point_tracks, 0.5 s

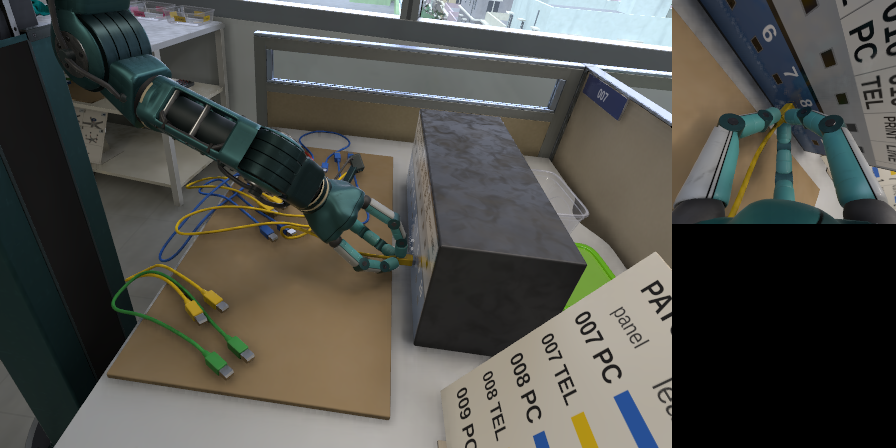R 86 46 630, 77 57 29, 22 19 -96, 7, tips 0 -13 152, 9 5 151, -11 6 152. Base. Camera 442, 7 -82 -57
0: (330.9, 207.0, 0.595)
1: (389.0, 251.0, 0.643)
2: (395.3, 255.6, 0.617)
3: (0.000, -0.013, 0.152)
4: (0.009, 0.005, 0.151)
5: (-0.011, 0.006, 0.152)
base: (0.000, 0.000, 0.000)

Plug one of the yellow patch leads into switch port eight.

0: (339.0, 207.3, 0.594)
1: (397.9, 251.8, 0.637)
2: (402.8, 255.2, 0.618)
3: (0.000, -0.008, 0.150)
4: (0.004, 0.002, 0.149)
5: (-0.005, 0.003, 0.148)
